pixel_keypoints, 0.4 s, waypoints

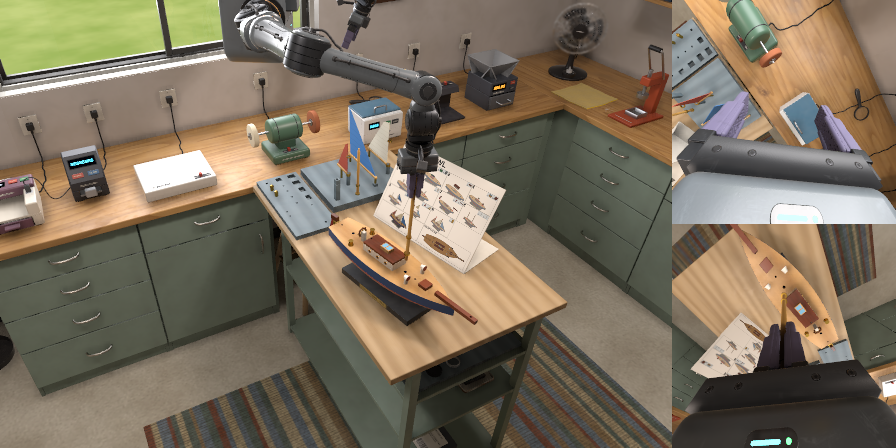R 207 -86 1488, -1 79 61, -99 9 -13, 9. L 52 -732 2240, -34 70 62, 28 -56 78, 94. Base. Camera 1237, 0 -79 -61

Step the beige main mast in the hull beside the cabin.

R580403499579460498572461499 L523184500516220500508233500 B500500500
